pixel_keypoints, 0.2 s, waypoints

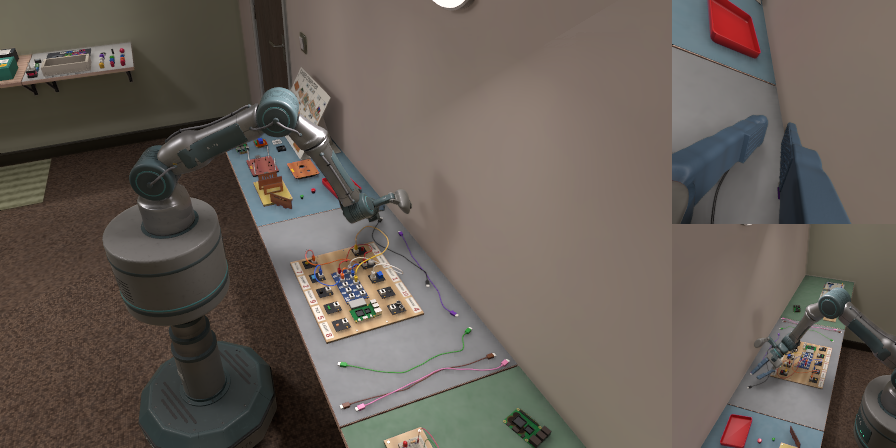R 153 -59 1749, 35 -5 94, 87 -34 -35, 22. Base. Camera 1063, -3 -81 -58

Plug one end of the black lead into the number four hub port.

R533481510538478509549475508 B500500500
